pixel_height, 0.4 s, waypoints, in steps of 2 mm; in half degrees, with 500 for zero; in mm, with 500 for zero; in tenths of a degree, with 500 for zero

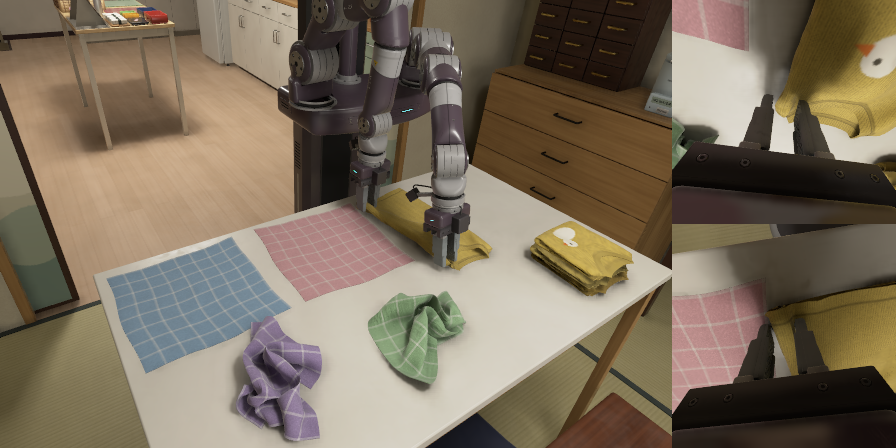R 105 615 1021, -1 100 0, 80 0 59, 26. L 269 616 802, 11 98 -14, 80 0 59, 27. Base. Camera 1420, 2 56 83, 100 -4 0

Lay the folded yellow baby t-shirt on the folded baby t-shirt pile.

R367182435500500500503 L445231434497499498503 B500500500
